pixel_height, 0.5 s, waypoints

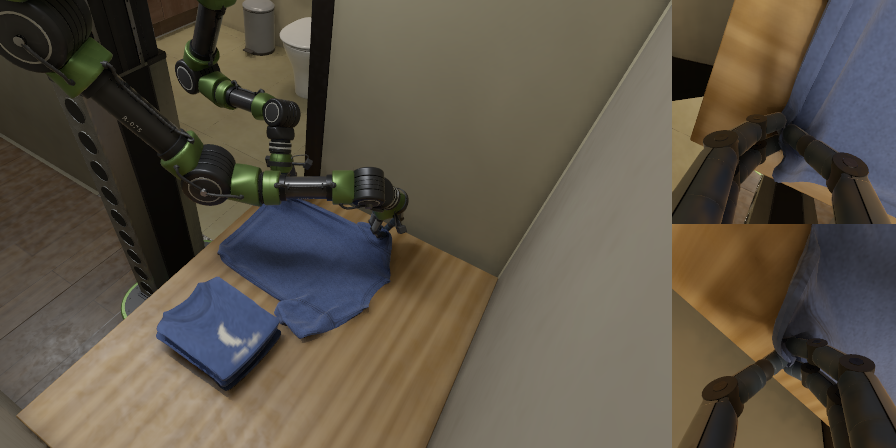R 208 838 772, 7 98 20, -91 14 -39, 0, tips 0 -4 145, 12 10 145, -12 6 148. L -61 860 912, 17 98 6, -20 9 -98, 0, tips 0 7 146, 12 -7 148, -12 -6 148. Base. Camera 903, 7 73 68, 100 -9 0

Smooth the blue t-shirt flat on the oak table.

R377232089502475486501t500518489i500489495m500480490 L282193057518517498500t500488495i500510496m500510496 B500500500
